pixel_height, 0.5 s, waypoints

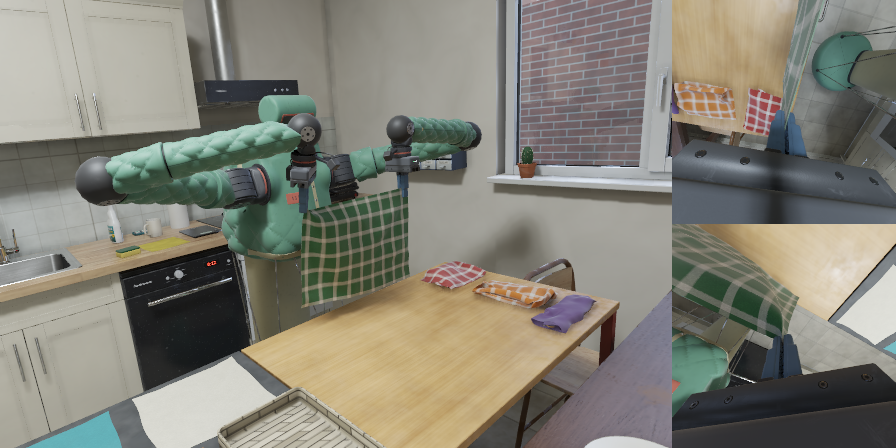R -107 213 1141, -12 98 17, -17 14 -98, 2. L 204 241 1394, 0 100 0, -63 0 78, 2. Base. Camera 707, -2 23 97, 100 8 0

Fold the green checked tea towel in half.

R306219459500500500498 L403200442500500500499 B500500500
